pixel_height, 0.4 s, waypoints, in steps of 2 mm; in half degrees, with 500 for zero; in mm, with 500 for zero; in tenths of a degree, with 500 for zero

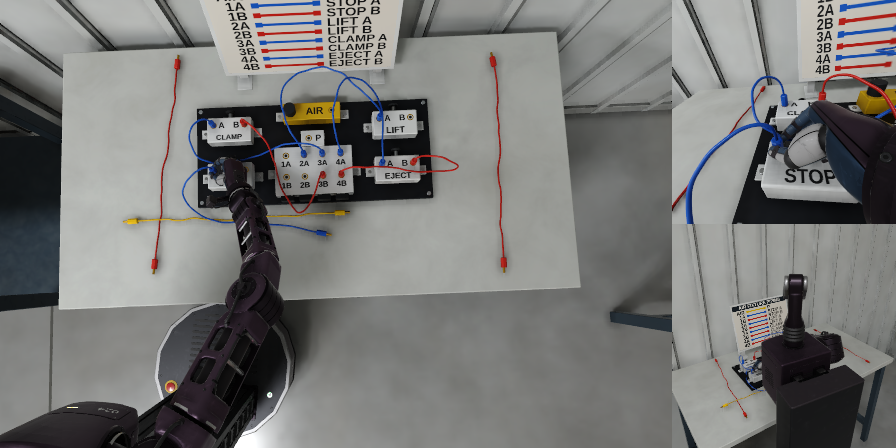R -316 1195 265, -71 69 17, 21 -2 98, 1, tips 17 30 104, 13 50 105, 6 38 53, -8 36 47, -18 35 42. Base. Camera 2113, -1 99 11, 100 1 0

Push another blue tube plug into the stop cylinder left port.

R213171456499500499499t499523489i505477489r500499501l500500500 B500500500
